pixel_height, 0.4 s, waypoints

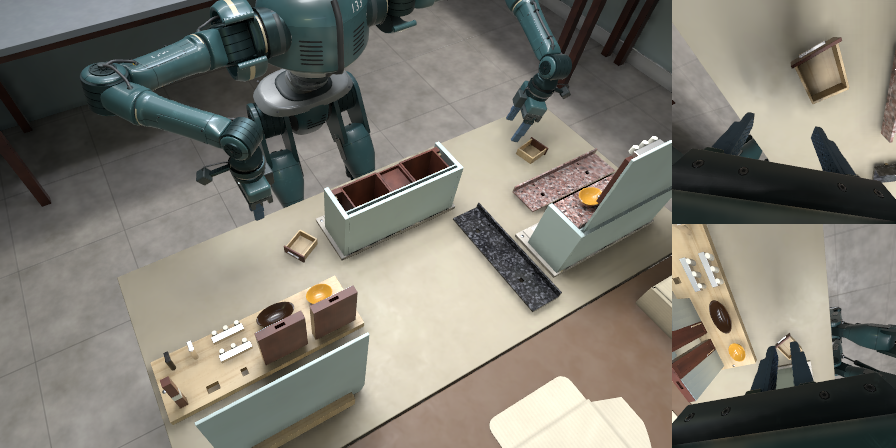R -170 829 644, 0 100 0, -48 0 88, 18. L 513 969 1057, -22 98 1, -6 -1 -100, 80. Base. Camera 1039, 0 81 59, 100 0 0

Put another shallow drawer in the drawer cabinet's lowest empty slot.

R255209210500500500500 L539130068500430500500
